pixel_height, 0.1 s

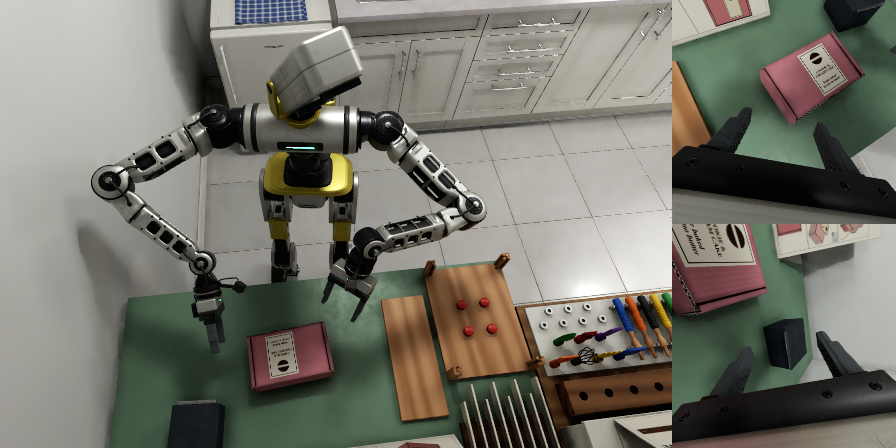R -287 1115 277, 19 50 -85, 10 -87 -49, 80. L 23 1091 363, -32 81 -50, -84 0 54, 80. Base. Camera 1266, 1 87 49, 100 -1 0

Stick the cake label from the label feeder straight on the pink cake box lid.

done
